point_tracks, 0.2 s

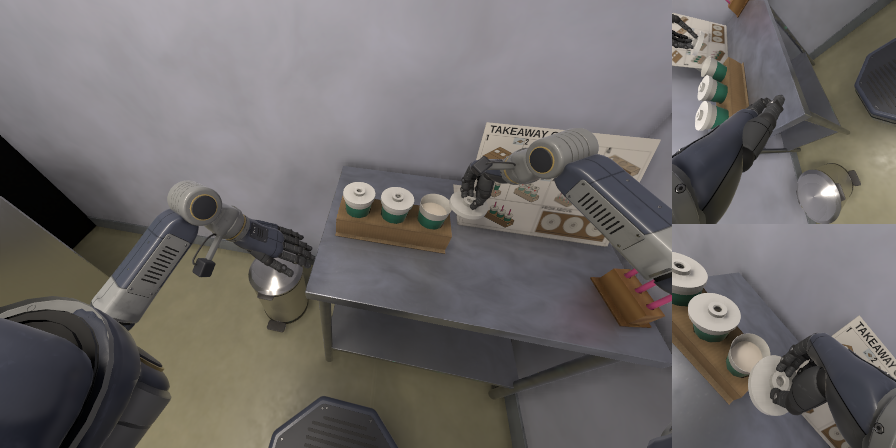R 328 -63 652, 0 64 76, -10 -76 64, 24, tips 15 25 124, 21 64 126, 4 64 126, -12 57 122, -28 59 110. L -165 91 637, -19 50 84, -98 -8 -17, 29, tips 56 -104 74, 27 -143 97, 5 -153 101, -18 -145 97, -40 -123 85. Base. Camera 648, 0 -64 -77
0: (491.4, 156.2, 0.560)
1: (473.2, 203.6, 0.638)
2: (465.7, 191.1, 0.666)
3: (0.015, 0.025, 0.124)
4: (0.021, 0.064, 0.126)
5: (0.004, 0.064, 0.126)
6: (-0.012, 0.057, 0.122)
7: (-0.028, 0.059, 0.110)
10: (263.9, 238.0, 0.536)
11: (254.9, 260.4, 0.633)
12: (276.2, 261.7, 0.641)
13: (0.056, -0.104, 0.074)
14: (0.027, -0.143, 0.097)
15: (0.005, -0.153, 0.101)
16: (-0.018, -0.145, 0.097)
17: (-0.040, -0.123, 0.085)
base: (0.000, 0.000, 0.000)

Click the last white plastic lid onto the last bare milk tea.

0: (469.0, 149.1, 0.577)
1: (452.9, 193.9, 0.660)
2: (448.1, 186.0, 0.678)
3: (0.015, 0.044, 0.119)
4: (0.020, 0.053, 0.123)
5: (0.004, 0.057, 0.124)
10: (263.8, 237.9, 0.536)
11: (254.9, 260.3, 0.632)
12: (276.1, 261.6, 0.641)
14: (0.027, -0.143, 0.098)
15: (0.005, -0.153, 0.102)
16: (-0.017, -0.145, 0.097)
